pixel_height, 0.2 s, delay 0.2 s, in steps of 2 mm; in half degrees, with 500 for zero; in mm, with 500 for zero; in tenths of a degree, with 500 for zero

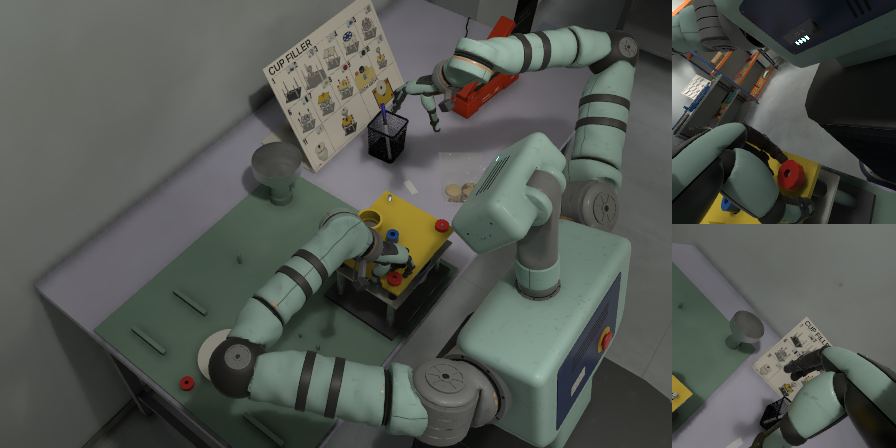R 151 898 1004, 0 100 0, -78 0 62, 81, tips 13 -10 103, 18 89 104, 3 90 105. L 97 1053 716, 0 100 0, -93 0 -37, 28, tips 13 -11 104, 12 -68 105, 6 -37 58. Base. Camera 1993, -1 78 63, 100 1 0

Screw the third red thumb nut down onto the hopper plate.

R415116548500500500500 L389279470500500501532t500521499i500478499m500500503 B500500500
